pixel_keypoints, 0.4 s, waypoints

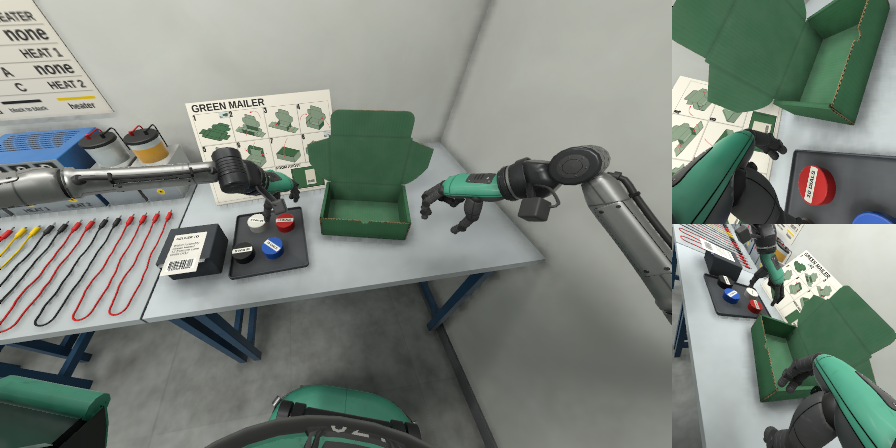R 230 -8 488, -6 62 78, -76 -54 37, 50, tips 15 15 124, 24 80 125, 6 79 125, -10 40 67, -22 39 59. L -150 -46 612, -19 52 83, -60 60 -52, 85, tips 15 3 124, 23 -96 125, 7 -96 125, -10 -40 67, -21 -39 60. Base. Head 8 42. Camera 507, -2 -66 -75

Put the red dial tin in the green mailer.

R633429500620507498588480502t500500500i500500500m500500499r500500500l501500499 L449452567439503571457481542t500483500i500516500m500517500l500500500 B500500500
